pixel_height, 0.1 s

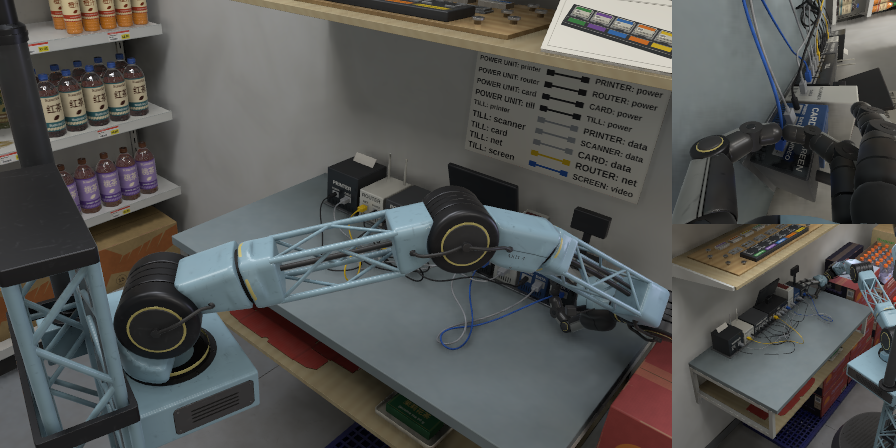R 512 790 1097, -41 42 81, -5 -89 45, 0, tips 0 -15 158, 30 96 176, 0 7 161, -30 96 176. Base. Camera 851, 1 49 87, 100 -2 0

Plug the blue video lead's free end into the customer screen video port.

R553294057499493488500t500512493i500500500m500483489r500499501 B500500500
